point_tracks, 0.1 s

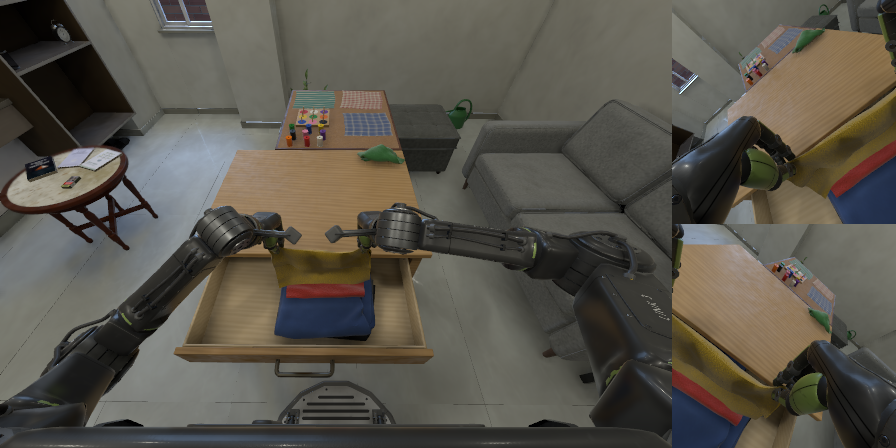R 68 53 614, -4 63 78, -9 -78 62, 0, tips 16 37 125, 22 52 126, 2 48 125, -13 47 121, -27 49 109. L -147 55 611, 3 63 77, -10 77 -63, 0, tips 16 -38 125, 23 -54 126, 5 -52 125, -12 -47 122, -28 -49 109. Base. Head 0 50. Camera 1441, 0 -65 -76
0: (369.6, 212.3, 0.521)
1: (363.1, 247.5, 0.608)
2: (361.9, 240.8, 0.620)
3: (0.016, 0.037, 0.125)
4: (0.022, 0.052, 0.126)
5: (0.002, 0.048, 0.125)
6: (-0.013, 0.047, 0.121)
7: (-0.027, 0.049, 0.109)
10: (263.7, 213.1, 0.518)
11: (274.8, 248.6, 0.604)
12: (276.8, 241.9, 0.617)
13: (0.016, -0.038, 0.125)
14: (0.023, -0.054, 0.126)
15: (0.005, -0.052, 0.125)
16: (-0.012, -0.047, 0.122)
17: (-0.028, -0.049, 0.109)
base: (0.000, 0.000, 0.000)
head: (0.000, 0.873)

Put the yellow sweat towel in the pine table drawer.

0: (369.4, 211.1, 0.527)
1: (363.0, 246.3, 0.614)
2: (361.7, 239.7, 0.626)
3: (0.020, 0.076, 0.105)
4: (0.019, 0.029, 0.115)
5: (0.004, 0.040, 0.120)
10: (264.7, 211.8, 0.524)
11: (275.4, 247.4, 0.610)
12: (277.4, 240.8, 0.623)
13: (0.020, -0.075, 0.105)
14: (0.019, -0.032, 0.116)
15: (0.005, -0.042, 0.120)
17: (-0.028, -0.050, 0.109)
base: (0.001, 0.000, 0.000)
